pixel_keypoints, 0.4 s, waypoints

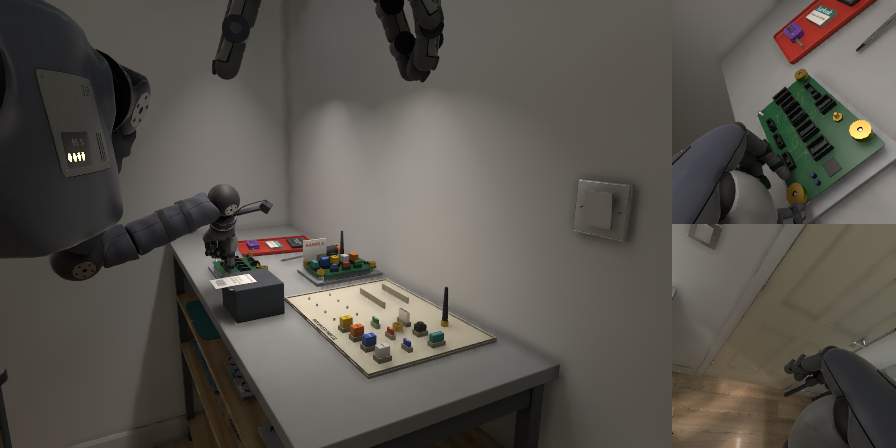R -9 -103 288, 0 98 22, 100 -2 6, 96, tips 15 -12 123, 21 106 124, 4 106 125, -13 107 122, -28 104 102. L -276 114 1177, 2 98 22, 37 20 -91, 15, tips 16 -26 124, 15 -67 125, 7 -44 72, -10 -41 64, -22 -40 58. Base. Camera 414, 0 -98 -21

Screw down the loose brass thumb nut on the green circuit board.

R482068501 L390502501396573500390567502t499501500i500500500m500500501r500500502l500500501 B500500500
